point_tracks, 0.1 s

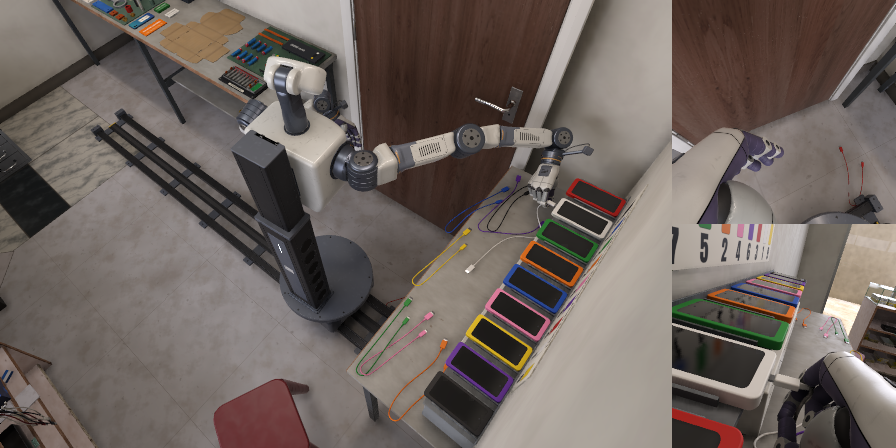R 700 -57 1406, 23 87 43, -72 45 -53, 0, tips 16 43 106, 19 51 108, 7 45 62, -10 43 55, -22 42 51. L 58 -325 1781, 13 96 25, -72 27 -64, 96, tips 15 12 123, 21 -106 124, 4 -106 125, -13 -107 122, -28 -104 102. Base. Camera 2104, -10 -54 -84
0: (546.4, 172.1, 1.354)
1: (548.2, 204.4, 1.411)
2: (545.4, 207.0, 1.400)
3: (0.016, 0.043, 0.106)
4: (0.019, 0.051, 0.108)
5: (0.007, 0.045, 0.062)
6: (-0.010, 0.043, 0.055)
7: (-0.022, 0.042, 0.051)
10: (345.1, 116.0, 1.750)
11: (338.9, 147.5, 1.744)
12: (358.3, 143.2, 1.818)
13: (0.015, 0.012, 0.123)
14: (0.021, -0.106, 0.124)
15: (0.004, -0.106, 0.125)
16: (-0.013, -0.107, 0.122)
17: (-0.028, -0.104, 0.102)
base: (0.000, 0.000, 0.000)

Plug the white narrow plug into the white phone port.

0: (547.8, 172.9, 1.353)
1: (548.9, 205.5, 1.410)
2: (546.2, 208.0, 1.399)
3: (0.023, 0.070, 0.081)
4: (0.026, 0.024, 0.081)
6: (-0.010, 0.044, 0.055)
7: (-0.021, 0.042, 0.051)
10: (345.2, 116.0, 1.750)
11: (339.0, 147.5, 1.743)
12: (358.4, 143.2, 1.817)
